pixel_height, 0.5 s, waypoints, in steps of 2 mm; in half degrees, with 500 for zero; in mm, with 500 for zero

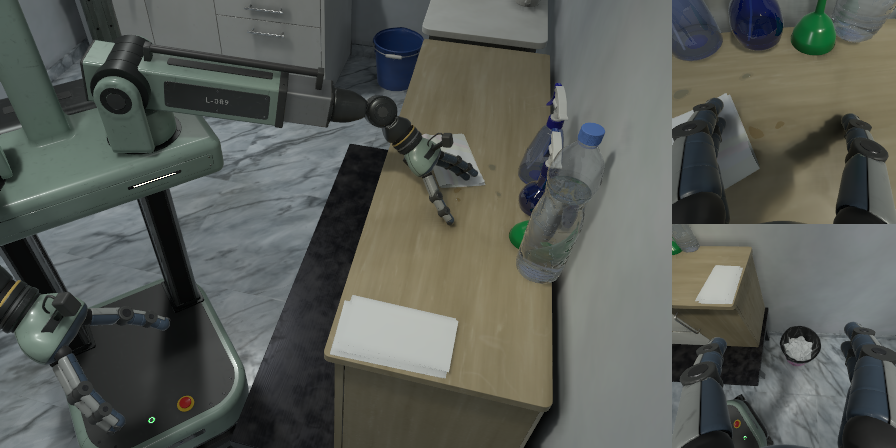R -255 648 375, 78 60 -16, -18 -3 -98, 126, tips 0 -75 146, 12 74 147, -12 74 147. L 263 800 875, 70 64 -30, -42 3 -91, 126, tips 0 75 146, 12 -74 147, -12 -75 146. Camera 1749, 0 71 70, 100 -1 0

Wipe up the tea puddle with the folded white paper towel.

R135368550 L453199473498505501491t500500500i500500500m500513504
